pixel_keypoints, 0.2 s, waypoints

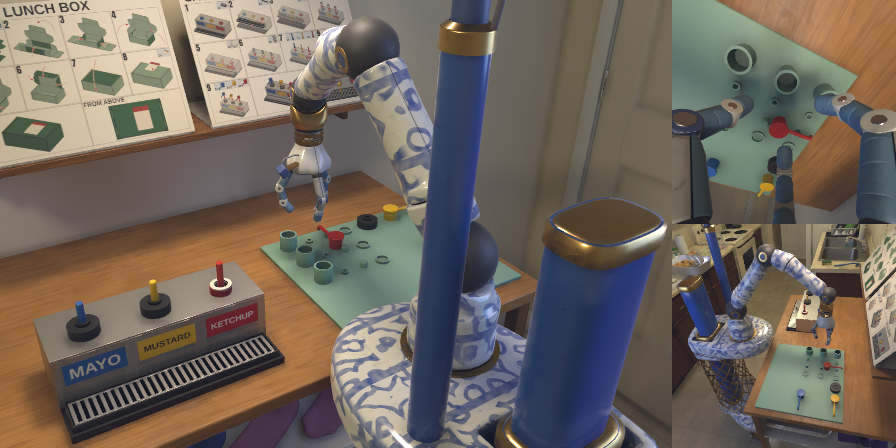R -58 -36 1418, -2 88 47, -45 -43 78, 66, tips 0 -41 146, 36 20 146, -35 21 146. Base. Camera 790, 2 -88 -47

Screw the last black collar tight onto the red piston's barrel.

R489393533502478538475459526t500499500i500500500m500501500 B500500500
